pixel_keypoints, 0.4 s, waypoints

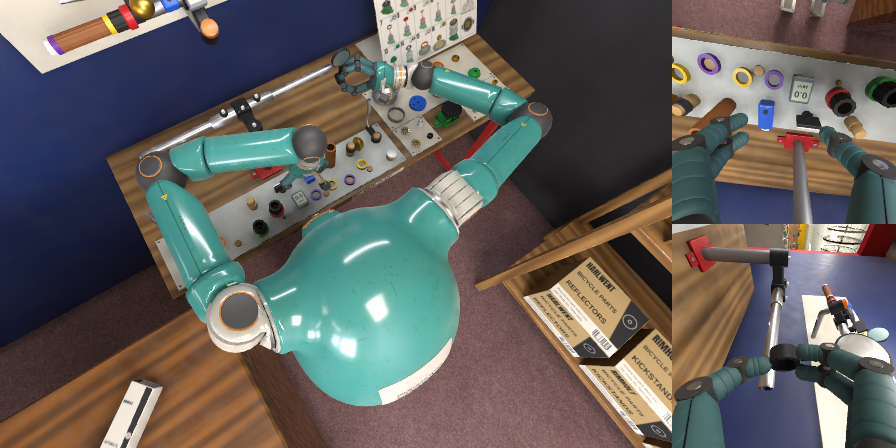R 9 -398 926, -100 4 -4, 3 -25 -97, 23, tips 0 -21 130, 12 19 131, -12 19 131. L -87 -130 911, -15 13 98, -80 57 -20, 78, tips 0 48 145, 12 -47 147, -12 -47 147. Base. Camera 932, 3 -35 -94

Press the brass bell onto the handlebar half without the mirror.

R546258551504264535504253551t500512494i500486492m500487494 L505390541484428536514397536t500500500i500500500m500500500 B500500500
